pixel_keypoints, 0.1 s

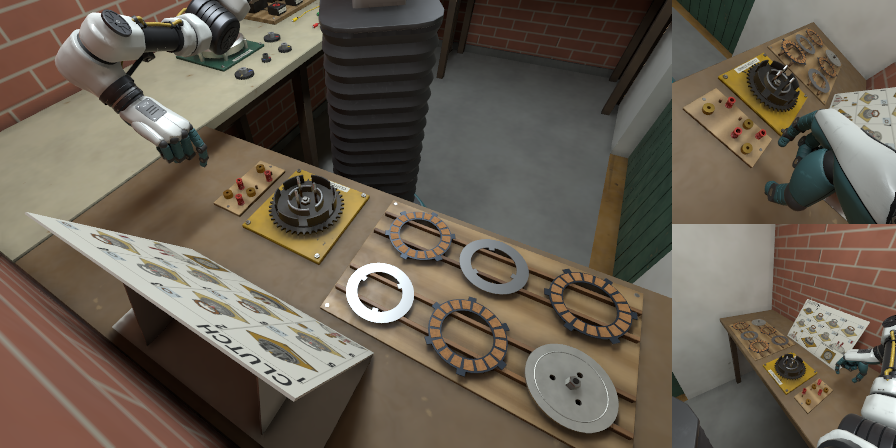R -303 -131 708, 6 64 76, 93 25 -28, 24, tips 15 17 125, 21 78 125, 6 35 76, -9 33 67, -20 32 67. Base. Camera 558, -6 -64 -76

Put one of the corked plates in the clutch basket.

R326324501345399499359404502t500500500i500500500r500500501l501500499 B505515502
